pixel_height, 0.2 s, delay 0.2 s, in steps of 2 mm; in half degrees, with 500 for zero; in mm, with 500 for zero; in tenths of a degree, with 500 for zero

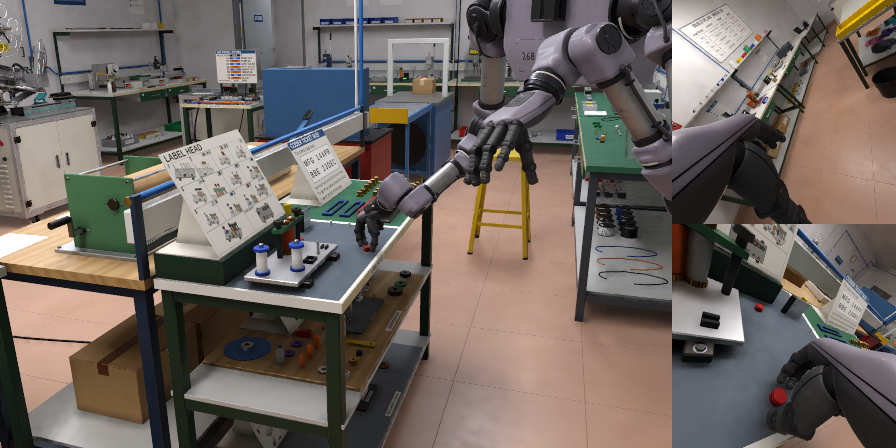R 80 604 1712, -3 100 4, -51 -4 86, 36, tips 15 21 124, 23 72 125, 5 73 125, -11 40 66, -27 38 59. L 259 228 953, -3 98 -21, 91 12 41, 96, tips 15 12 123, 26 -105 124, 5 -106 125, -16 -106 122, -40 -102 103. Base. Camera 1424, -1 30 95, 100 2 0

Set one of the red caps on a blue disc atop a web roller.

R367244410500500500483t500510500i499490500m500490500r500500500l500500500 L502176598 B500500500
